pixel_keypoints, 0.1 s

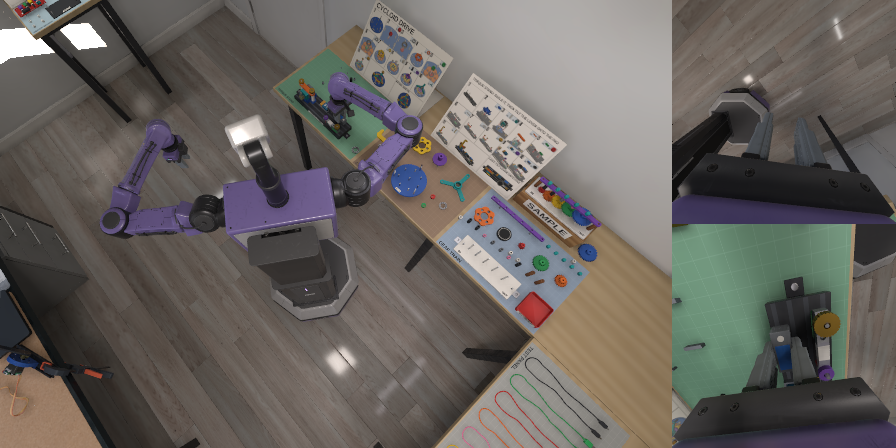R 19 -466 1556, 4 30 95, -74 65 -18, 23. L -608 -253 1436, 3 31 95, 2 -95 31, 31. Base. Camera 1374, -4 -31 -95

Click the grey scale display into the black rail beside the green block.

R502316507506338506501344507 L335381501350394502348415499 B500500500
